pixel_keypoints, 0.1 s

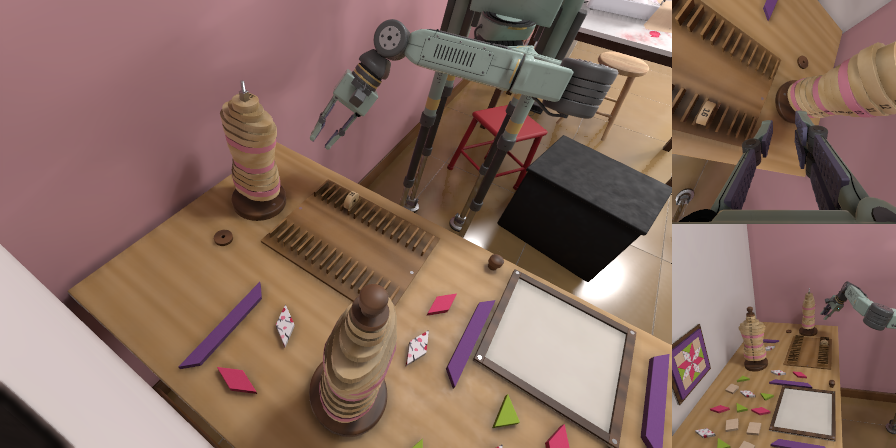R -28 -203 846, -59 68 44, -81 -52 -28, 28. Base. Camera 695, 6 -65 -76

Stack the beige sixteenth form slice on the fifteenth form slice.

R522328497507400513489385526 B500500500
